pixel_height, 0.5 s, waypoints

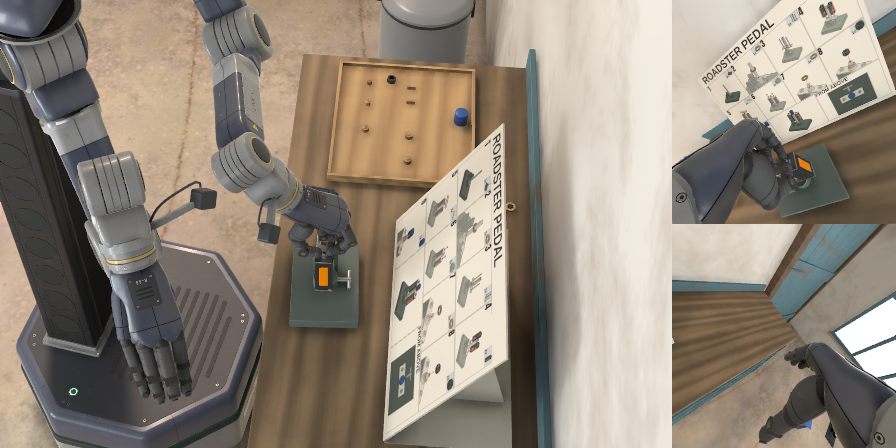R -196 1212 739, 0 100 0, 35 0 -94, 96, tips 15 -12 123, 21 106 124, 4 106 125, -13 107 122, -28 104 102. L -1 1389 1021, 1 100 -2, -99 1 -11, 0, tips 19 -35 107, 19 -55 108, 6 -44 65, -10 -42 57, -22 -41 52. Base. Camera 1524, 1 79 61, 100 -1 0

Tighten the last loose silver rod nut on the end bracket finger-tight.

R168350312 L324254133500532500500t502478485i505520485m500499498r500499499l500500500 B500500500
